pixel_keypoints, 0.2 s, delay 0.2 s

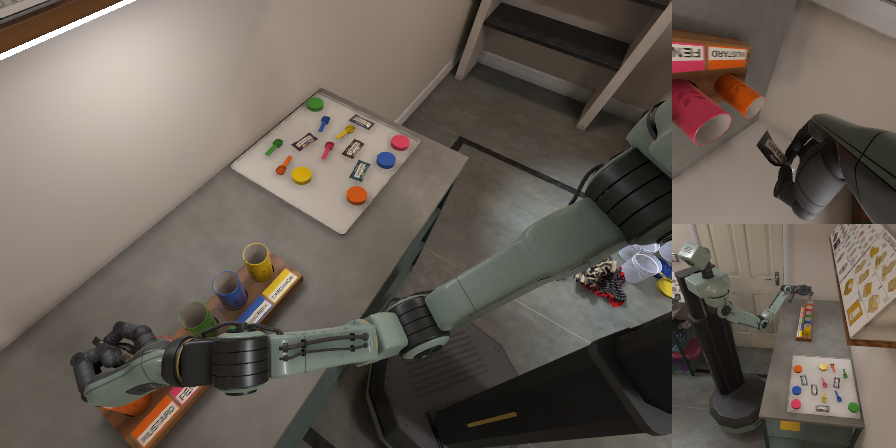R -369 181 562, -76 -44 48, -60 75 -28, 0, tips 23 49 127, 24 70 130, 8 54 76, -13 52 68. Base. Camera 822, 4 -56 -83

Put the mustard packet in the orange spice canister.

R272811470243718474230739471t500503499i501496498m500500500r500500500 B500500500
